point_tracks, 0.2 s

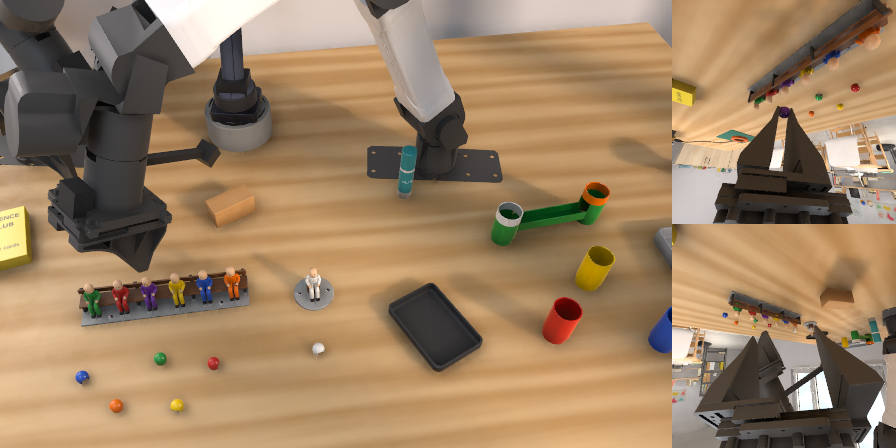R -286 -73 723, 48 82 32, 56 -57 60, 75. L -223 40 680, -27 84 47, 72 50 -48, 13. Camera 625, 1 -65 -76
0: (34.5, 73.3, 0.685)
1: (65.3, 183.3, 0.695)
2: (128.4, 143.3, 0.752)
10: (152.4, 164.6, 0.624)
11: (147.2, 266.0, 0.673)
12: (130.8, 250.8, 0.688)

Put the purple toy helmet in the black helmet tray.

0: (34.4, 73.2, 0.685)
1: (65.4, 183.2, 0.695)
2: (128.4, 143.2, 0.752)
10: (165.1, 156.2, 0.617)
11: (157.6, 259.0, 0.665)
12: (141.6, 245.1, 0.679)
